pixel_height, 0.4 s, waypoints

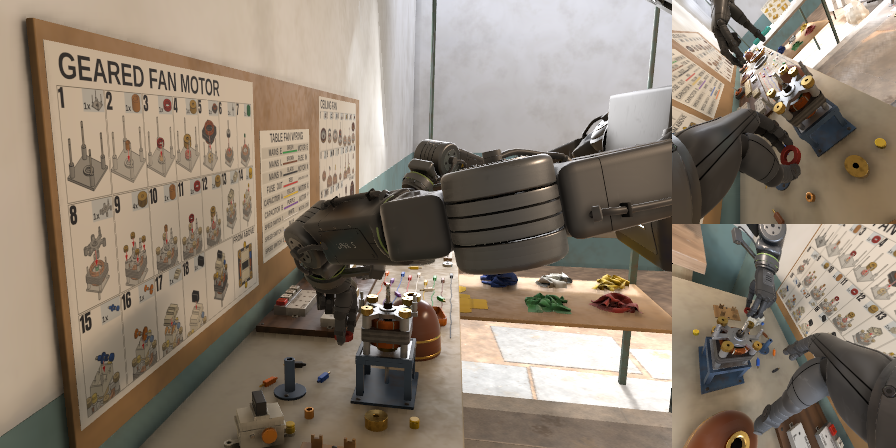R 114 231 998, -4 99 -10, -87 -9 -49, 81, tips 13 -11 103, 20 89 104, 6 89 105, -9 34 55, -18 33 50. L 11 314 786, 1 100 2, -21 2 -98, 23, tips 13 -21 104, 20 -56 106, 6 -56 105, -8 -35 50, -18 -34 45. Camera 453, 0 18 98, 100 0 0

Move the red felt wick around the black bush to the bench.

R396244227508494502500t500500500i500500500m500500500r500500500l500500500 L334399035500500501485t501494499i500502499m500503499r500500501l500500500
